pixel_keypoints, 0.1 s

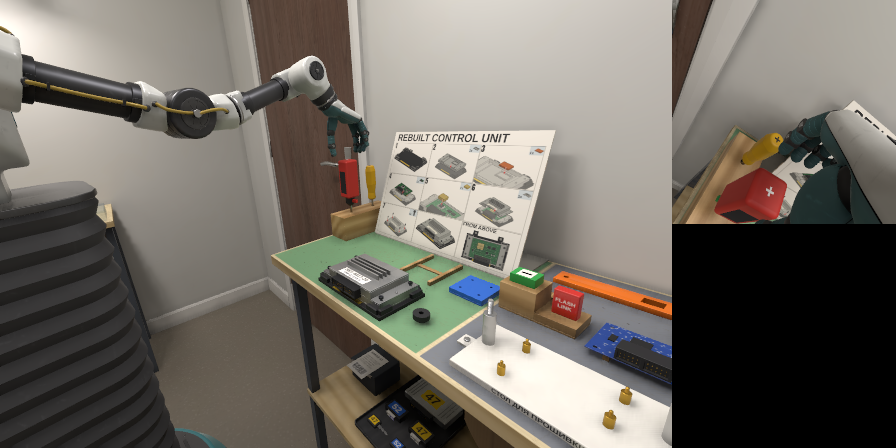R 28 -211 927, 9 94 32, 83 -25 50, 66, tips 15 6 125, 21 87 126, 4 87 125, -13 88 122, -27 90 109. Base. Camera 356, -9 -94 -32

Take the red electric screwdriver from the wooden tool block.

R505321499495392497523385502t500500500i500500500m500500499r500501500l500500500 B500500500
